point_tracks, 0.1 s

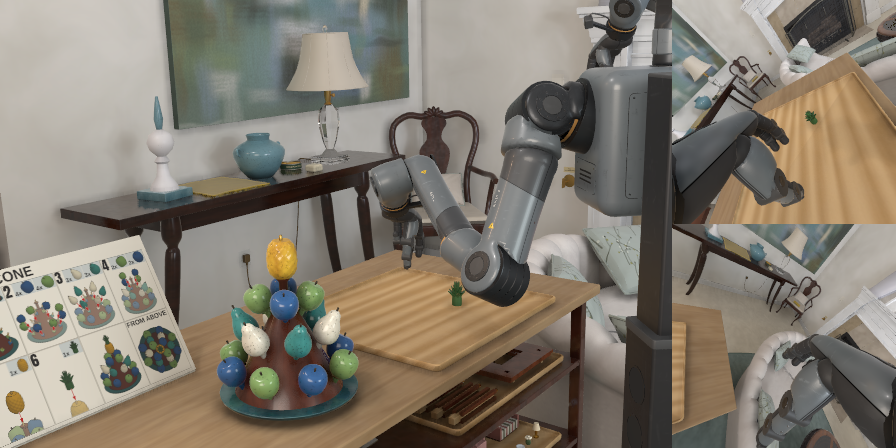R 620 -317 1866, 4 97 23, -4 -22 97, 96, tips 17 -13 122, 29 106 123, 6 107 125, -18 107 121. L 164 71 1746, 5 96 27, -28 28 -92, 60, tips 17 -8 124, 27 -85 125, 6 -85 125, -13 -40 67. Base. Camera 645, -4 -97 -23
0: (601.8, 34.9, 1.839)
1: (609.4, 89.1, 1.809)
2: (591.2, 86.2, 1.922)
3: (0.017, -0.013, 0.122)
4: (0.029, 0.106, 0.123)
5: (0.006, 0.107, 0.125)
6: (-0.018, 0.107, 0.121)
10: (408.4, 202.2, 1.714)
11: (406.2, 261.1, 1.709)
12: (413.2, 249.6, 1.783)
13: (0.017, -0.008, 0.124)
14: (0.027, -0.085, 0.125)
15: (0.006, -0.085, 0.125)
16: (-0.013, -0.040, 0.067)
base: (0.000, 0.000, 0.000)

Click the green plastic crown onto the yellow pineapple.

0: (601.8, 34.9, 1.839)
1: (609.3, 89.1, 1.809)
2: (591.1, 86.2, 1.922)
10: (421.5, 206.1, 1.755)
11: (417.3, 263.5, 1.753)
12: (427.6, 252.2, 1.824)
13: (0.017, -0.009, 0.124)
15: (0.006, -0.086, 0.125)
